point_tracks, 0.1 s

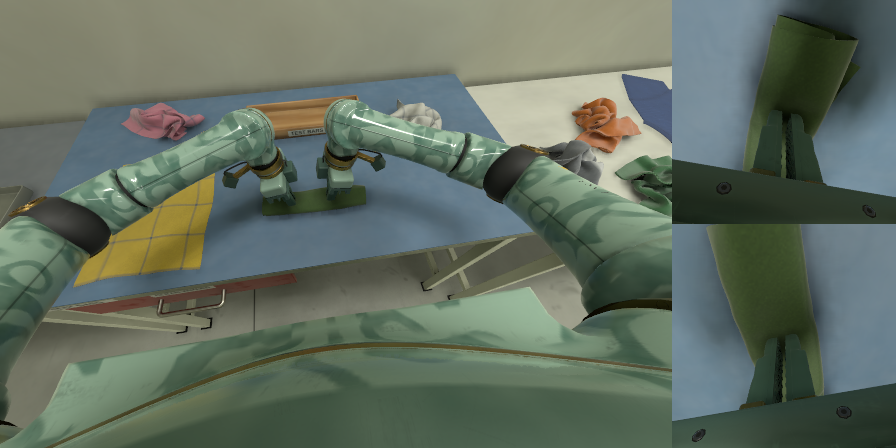R -14 -78 580, -17 48 86, 16 87 -46, 5. L -116 -64 573, 18 45 88, -15 -87 47, 6. Base. Camera 1366, 0 -47 -88
0: (338.2, 159.1, 0.476)
1: (328.9, 188.9, 0.585)
2: (330.4, 196.9, 0.574)
10: (269.2, 166.9, 0.467)
11: (289.3, 194.0, 0.579)
12: (289.9, 202.3, 0.567)
base: (0.000, 0.000, 0.000)

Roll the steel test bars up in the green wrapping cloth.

0: (337.8, 156.4, 0.482)
1: (328.5, 186.0, 0.592)
2: (330.1, 194.6, 0.579)
10: (269.2, 164.3, 0.474)
11: (289.0, 191.3, 0.586)
12: (289.6, 200.1, 0.573)
